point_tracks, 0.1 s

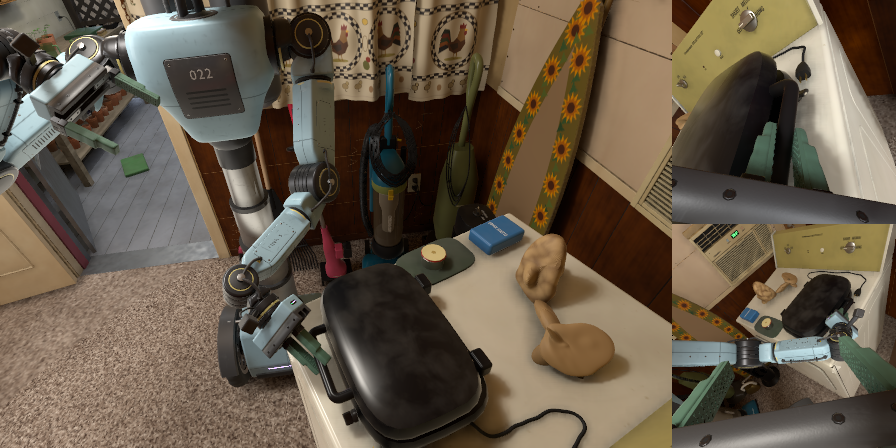R -337 -170 599, 88 44 20, -29 80 -52, 110. L -30 255 666, 75 64 -19, -56 75 34, 18. Camera 702, -7 -75 -65
0: (57.1, 82.9, 0.575)
1: (153.0, 95.9, 0.632)
2: (107.3, 147.6, 0.565)
10: (271.9, 316.5, 0.688)
11: (313.0, 367.6, 0.672)
12: (324.1, 354.8, 0.659)

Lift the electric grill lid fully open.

0: (57.0, 82.9, 0.575)
1: (152.9, 95.9, 0.632)
2: (107.2, 147.6, 0.565)
10: (271.0, 309.1, 0.675)
11: (312.1, 361.5, 0.660)
12: (323.4, 349.1, 0.648)
